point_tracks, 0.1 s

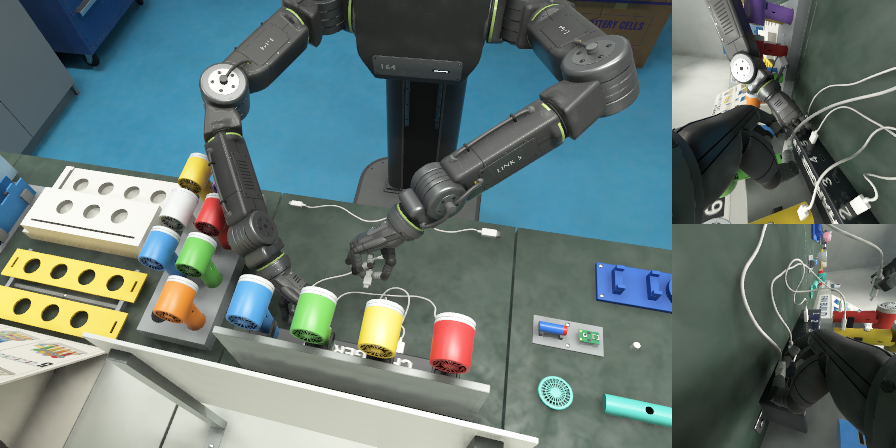R -66 196 932, -7 95 30, 97 14 -22, 6, tips 16 26 90, 17 51 92, 6 38 53, -8 36 47, -19 36 43. L 53 97 847, -8 95 31, 97 15 -21, 3, tips 16 -27 90, 18 -48 92, 5 -38 52, -9 -36 47, -19 -35 43. Base. Camera 1701, -10 -54 -83
0: (303.2, 267.5, 0.897)
1: (293.8, 325.0, 0.935)
2: (306.8, 327.5, 0.929)
3: (0.016, 0.026, 0.090)
4: (0.017, 0.051, 0.092)
5: (0.006, 0.038, 0.053)
6: (-0.008, 0.036, 0.047)
7: (-0.019, 0.036, 0.043)
10: (373.3, 212.8, 0.810)
11: (372.3, 280.5, 0.845)
12: (359.3, 278.1, 0.850)
13: (0.016, -0.027, 0.090)
14: (0.018, -0.048, 0.092)
15: (0.005, -0.038, 0.052)
16: (-0.009, -0.036, 0.047)
17: (-0.019, -0.035, 0.043)
base: (0.000, 0.000, 0.000)

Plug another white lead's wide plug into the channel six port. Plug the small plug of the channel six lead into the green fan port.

0: (304.4, 271.8, 0.893)
1: (294.4, 329.1, 0.931)
2: (304.5, 331.2, 0.928)
3: (0.018, 0.045, 0.080)
4: (0.019, 0.033, 0.080)
6: (-0.008, 0.037, 0.047)
7: (-0.018, 0.035, 0.042)
10: (373.2, 213.4, 0.810)
11: (371.5, 280.9, 0.845)
12: (360.1, 278.8, 0.849)
13: (0.018, -0.039, 0.084)
14: (0.018, -0.036, 0.084)
15: (0.005, -0.038, 0.053)
16: (-0.009, -0.037, 0.046)
